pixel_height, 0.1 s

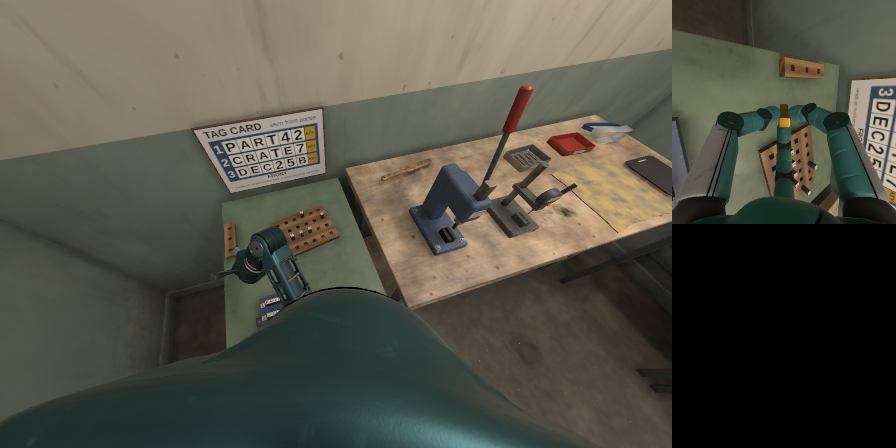R -286 661 291, -49 74 47, 24 -40 88, 13, tips 0 -14 152, 13 8 152, -12 7 152. Base. Camera 787, 0 84 54, 100 0 0

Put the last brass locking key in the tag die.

R248262126532474487487t500506497i493496496m507496497 B500500500
